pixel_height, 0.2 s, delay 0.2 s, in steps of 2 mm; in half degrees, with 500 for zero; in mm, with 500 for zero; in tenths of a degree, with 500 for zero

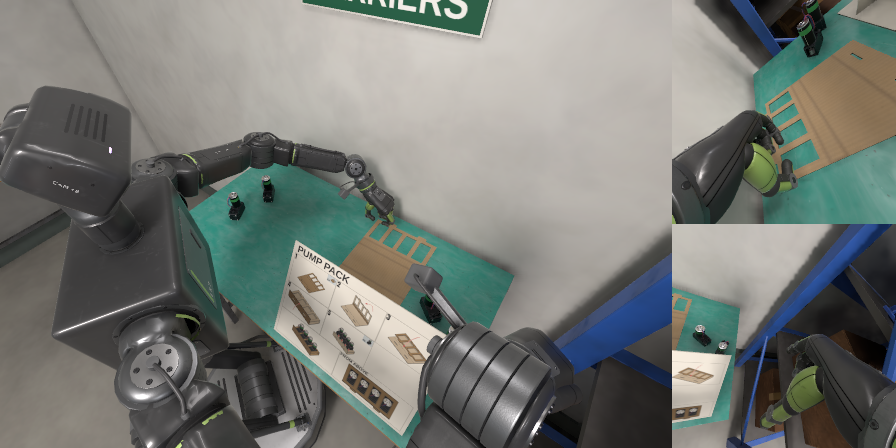R 183 438 112, 0 100 0, 92 0 40, 72, tips 15 -12 123, 16 105 124, 6 43 75, -10 40 66, -22 38 60. L 106 823 703, -1 100 0, -85 0 53, 14, tips 17 -25 107, 18 -65 107, 6 -44 73, -10 -40 65, -21 -39 59. Base. Camera 1675, -4 76 65, 100 5 0

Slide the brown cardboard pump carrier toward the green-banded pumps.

R496375618500500500499t500500500i500500500m500500500r500500500l500500500 L384232414500501500495t500497499i500503499m500500500r500499500 B500500500
